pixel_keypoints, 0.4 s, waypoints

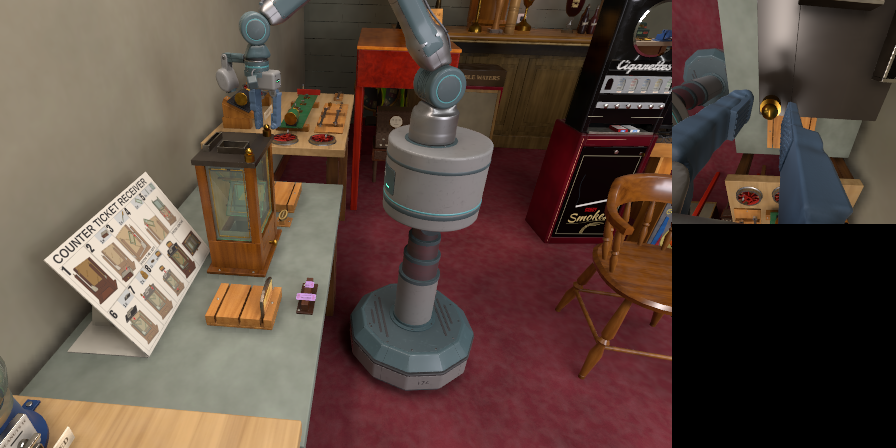R -215 -287 1155, -3 85 52, -95 -18 25, 35. Base. Camera 743, 2 -85 -52

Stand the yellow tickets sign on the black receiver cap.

R428279432438349443419346437 B500500500
